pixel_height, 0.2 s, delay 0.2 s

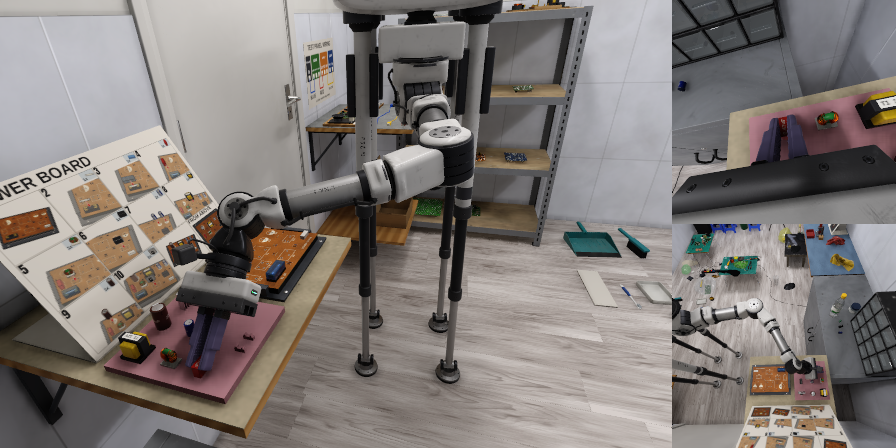R -220 417 389, -23 66 -71, -95 0 31, 11. Base. Camera 437, -3 47 88, 100 6 0

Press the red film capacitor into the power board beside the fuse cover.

R198339050500512500489
